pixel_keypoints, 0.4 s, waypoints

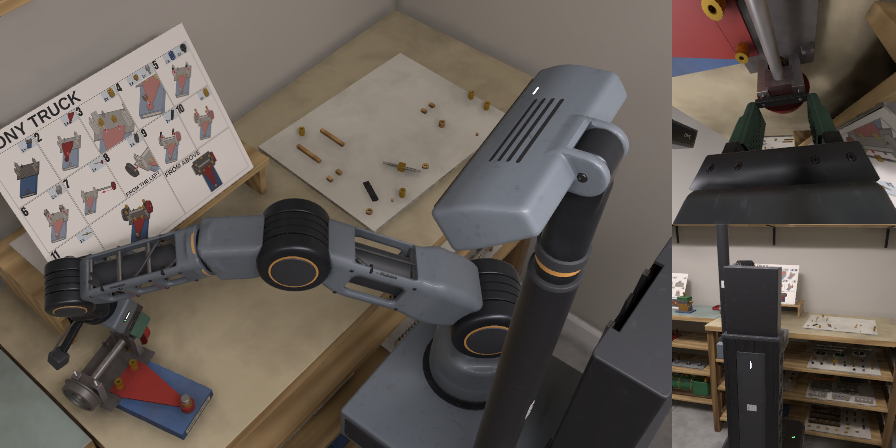R -349 156 1301, 17 35 92, -90 -33 28, 54. Base. Camera 1186, 0 -65 -76

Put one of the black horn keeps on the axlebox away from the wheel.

R257615505307654505273632504 B500500500
